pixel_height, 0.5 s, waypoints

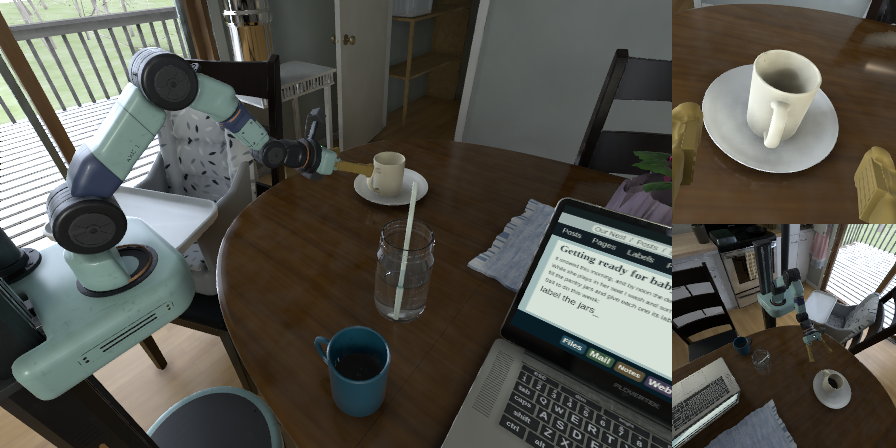R 20 371 706, 69 43 58, 64 0 -77, 100. Camera 513, -2 61 79, 100 4 0

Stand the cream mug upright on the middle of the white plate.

done
